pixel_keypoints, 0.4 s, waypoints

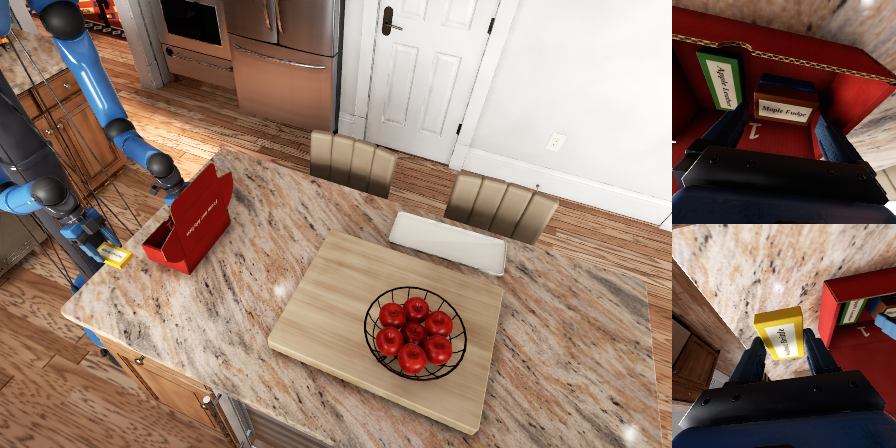R -664 76 1194, 36 73 58, 37 -68 63, 54. L -480 -20 1406, 27 73 63, 38 -68 62, 94. Base. Camera 1123, 4 -67 -75

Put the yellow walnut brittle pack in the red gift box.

R243492501265549503281525499 L341406495371436488349466489 B500500500
